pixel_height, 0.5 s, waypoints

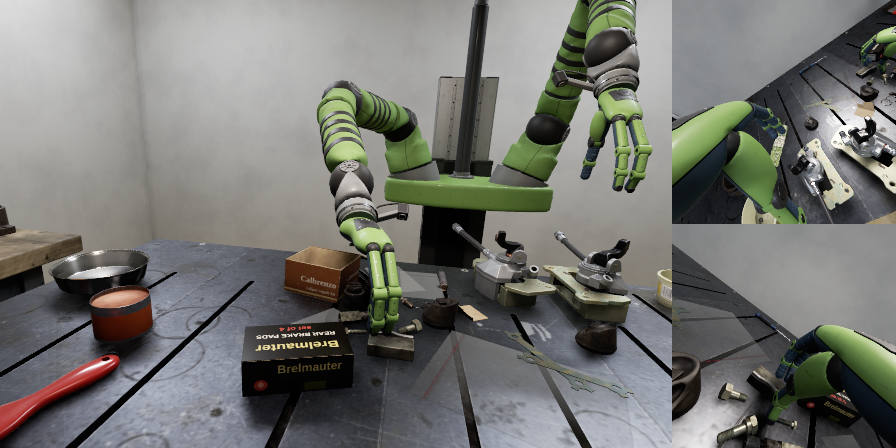R 64 250 460, 4 92 -40, 9 -40 -91, 42, tips 15 12 146, 23 69 144, 6 69 144. L 466 62 648, 0 100 0, 20 0 98, 118, tips 15 27 141, 23 -110 144, 6 -110 144. Camera 279, 1 24 97, 100 -4 0

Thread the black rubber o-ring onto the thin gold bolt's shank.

R372310045499527485501t501499500i500500500m500500500 L602177217500500500500
